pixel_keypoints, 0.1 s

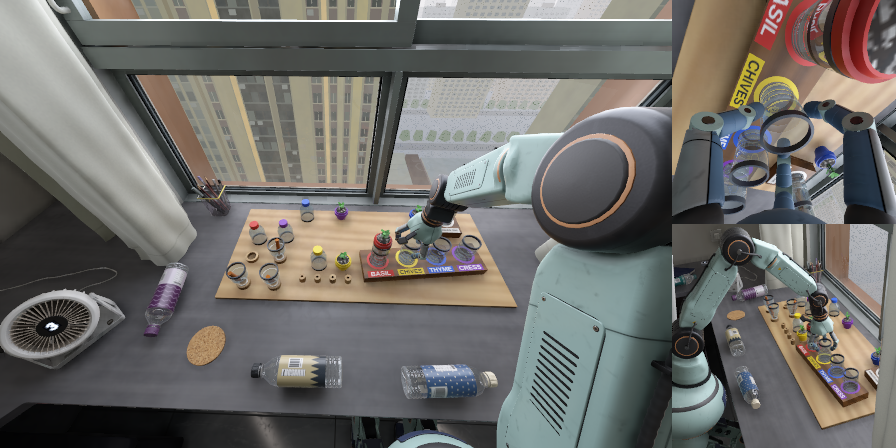R 242 69 716, -7 55 83, -7 -83 55, 51, tips 0 -33 146, 29 16 146, -30 17 147. Base. Camera 691, 0 -67 -74

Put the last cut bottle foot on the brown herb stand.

R588504514575546519571522507t500504499i495497498m505497499 B500500500
